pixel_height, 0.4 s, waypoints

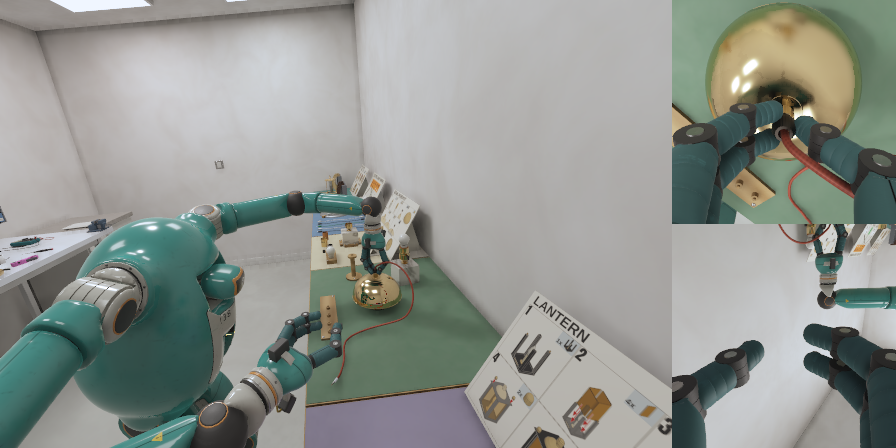R -53 345 473, 54 0 84, -84 -1 54, 28, tips 0 -23 146, 12 22 147, -12 22 147. L 95 498 985, 1 100 0, 78 0 -62, 8, tips 0 15 146, 12 -9 146, -12 -10 146. Base. Camera 643, -3 30 95, 100 10 0

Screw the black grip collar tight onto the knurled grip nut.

R324325298500500500501t500500500i500500500m500500500 L374269146500505500512t500507500i500492500m500492500
